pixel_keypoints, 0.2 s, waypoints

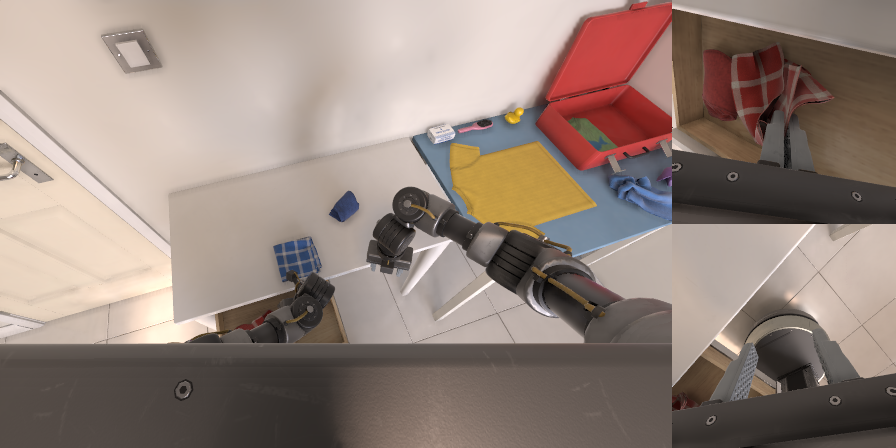R 144 130 841, 6 52 85, 97 18 -18, 60. L -140 284 876, -43 56 70, 85 0 52, 3. Base. Head 0 60. Camera 1625, 0 -50 -87

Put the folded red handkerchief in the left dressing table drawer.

R553539500 L470619506460639508450642503 B500500500
